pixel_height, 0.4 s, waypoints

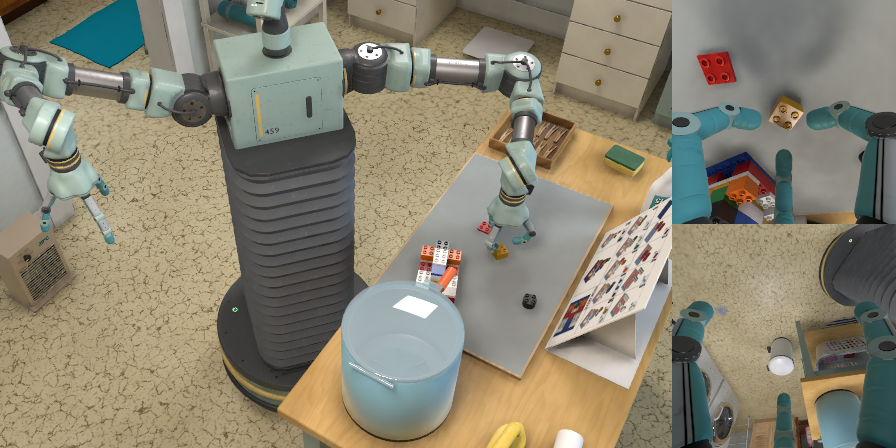R -525 1087 1049, 0 100 0, 96 0 28, 142, tips 0 -82 147, 71 41 147, -71 41 147. L 392 1368 1226, -1 100 0, 98 0 -19, 48, tips 0 32 132, 28 -16 133, -28 -16 132. Base. Camera 1426, -1 73 69, 100 1 0

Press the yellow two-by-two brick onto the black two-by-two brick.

R085217340 L498250022500500500501t500500500i501500501m500500500 B500500500
